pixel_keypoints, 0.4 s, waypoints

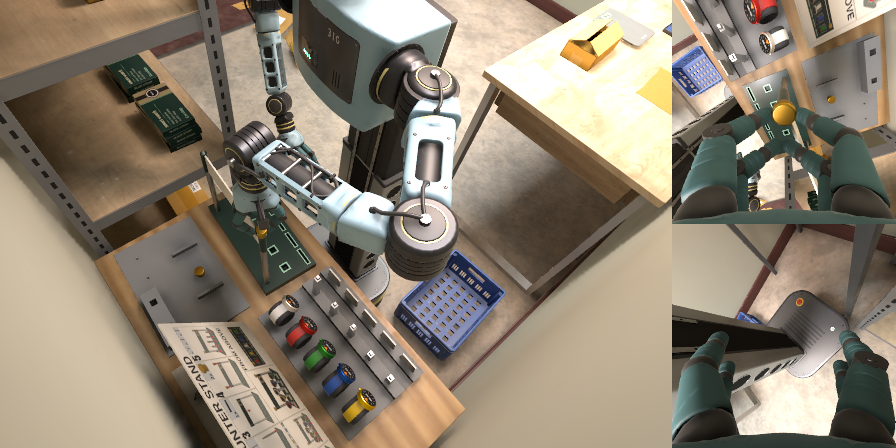R -126 -180 1416, 23 88 41, -92 5 40, 112, tips 19 -66 131, 19 66 131, -19 66 131, -19 -66 131. L -157 -6 867, -9 52 85, -96 18 -21, 19, tips 19 18 131, 19 -18 131, -19 -8 127, -19 6 127. Base. Camera 1880, 9 -52 -85

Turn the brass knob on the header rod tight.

R452366500479415500445421500t500500500i500500500m500500500r500500500 L425443501422493507433498495t500491497i500515495m500503499r500497499 B500500500
